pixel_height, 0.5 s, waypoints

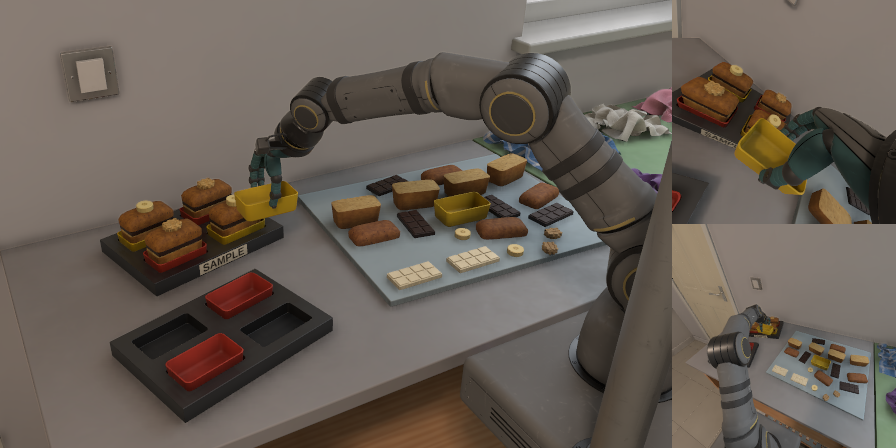R -114 557 1046, -15 99 -8, -49 0 87, 52, tips 13 6 104, 18 71 105, 3 72 106. Base. Camera 693, 0 51 86, 100 -1 0

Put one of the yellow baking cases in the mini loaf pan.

R210232136499481500485t500505500i500496500m500498500 B500501500
